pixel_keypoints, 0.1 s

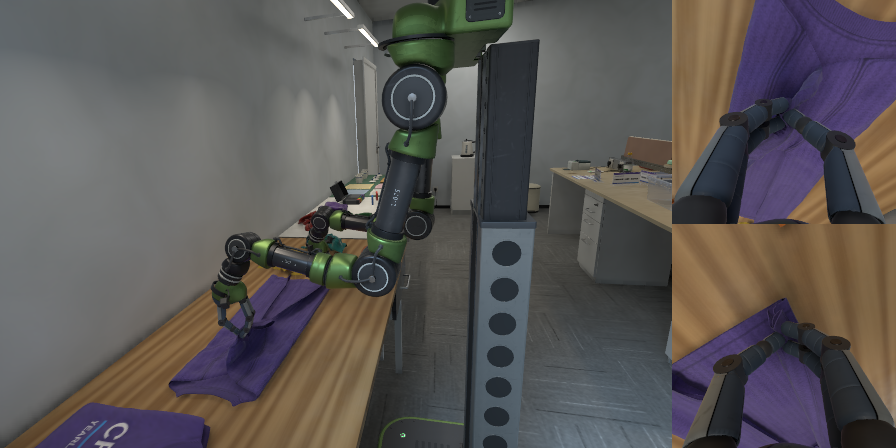R -43 194 1465, 25 94 21, 76 -6 -64, 0, tips 0 -7 145, 12 6 147, -12 5 146. L -254 287 1002, 22 95 22, -98 22 2, 0, tips 0 8 145, 12 -4 147, -12 -5 146. Base. Camera 1411, -6 -96 -27

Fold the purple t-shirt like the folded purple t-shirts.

R478533503485575502489575502t500523487i500480490m500484492 L389608511398668510405666510t500478487i500519490m500517491 B500500500
